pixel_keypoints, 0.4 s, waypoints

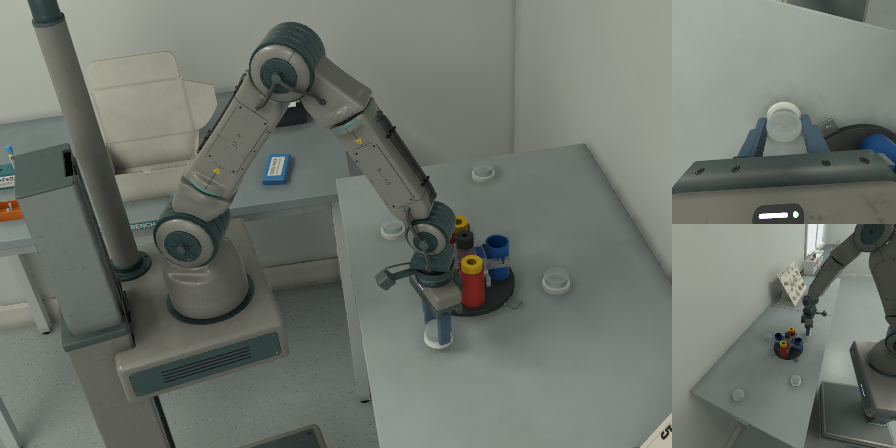R 179 184 1551, 11 79 60, -36 -53 77, 44. Base. Camera 1976, -11 -80 -60

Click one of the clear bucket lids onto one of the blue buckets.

R593499496603592498591566494 B500500500
